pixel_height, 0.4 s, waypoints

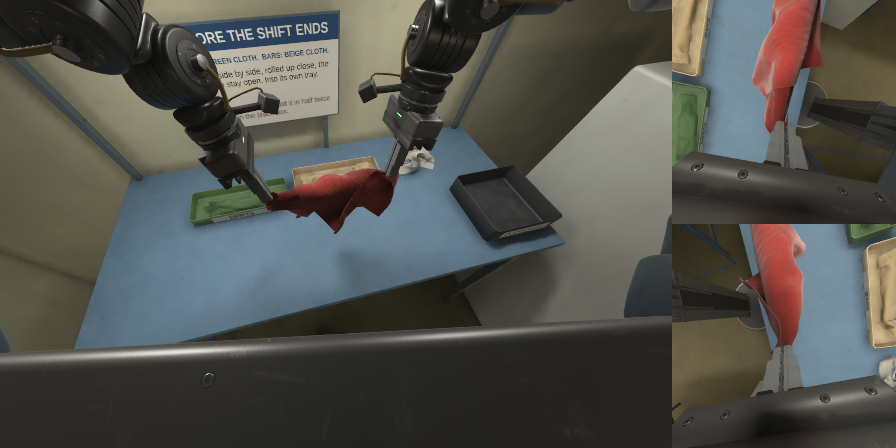R 113 322 338, -14 97 -17, -24 13 96, 2. L -134 323 275, 27 96 -7, 23 -13 -96, 3. Base. Head -3 57. Camera 670, 0 84 54, 100 0 0

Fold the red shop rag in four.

R391168348500500500498 L264193346500500501498 B500500500
